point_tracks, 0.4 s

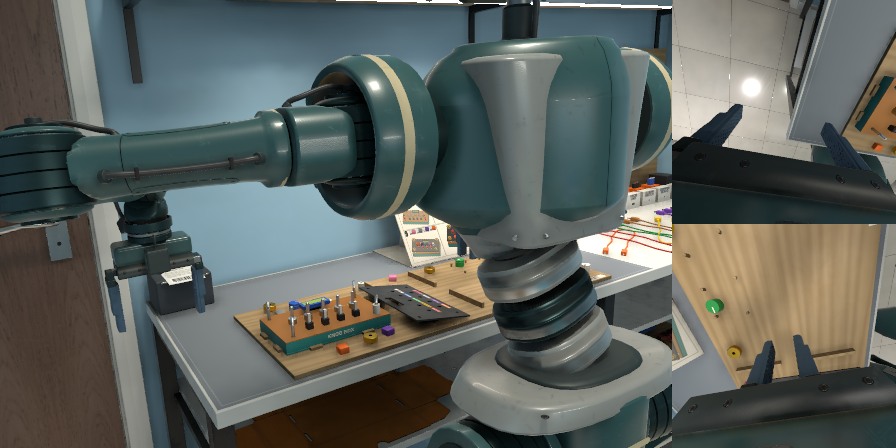R 291 61 1226, 5 97 23, 50 18 -85, 27. L -272 139 866, 6 97 24, 88 -17 45, 110. Base. Camera 448, -6 -97 -24
0: (467.1, 197.1, 1.198)
1: (459.6, 248.2, 1.246)
2: (474.6, 252.9, 1.206)
10: (149.5, 238.2, 0.837)
11: (201.7, 302.6, 0.895)
12: (116.7, 322.8, 0.836)
base: (0.000, 0.000, 0.000)

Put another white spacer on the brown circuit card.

0: (496.8, 191.3, 1.275)
1: (488.7, 239.6, 1.323)
2: (503.7, 243.7, 1.283)
10: (149.7, 238.0, 0.838)
11: (201.8, 302.4, 0.895)
12: (116.8, 322.6, 0.837)
